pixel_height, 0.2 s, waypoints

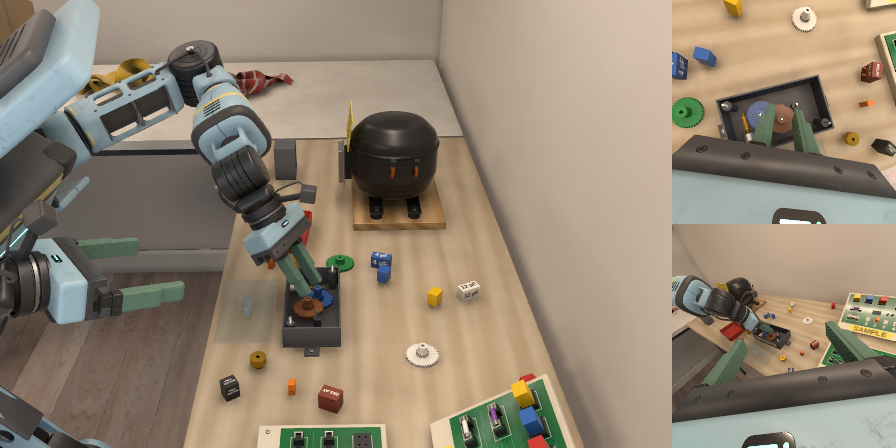R -224 463 654, 76 29 58, 62 -3 -79, 110. L -55 673 905, 48 84 -24, -45 0 -89, 25. Base. Camera 742, -1 53 85, 100 1 0

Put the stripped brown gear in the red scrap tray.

R148267280 L307293048500500500500 B500500500
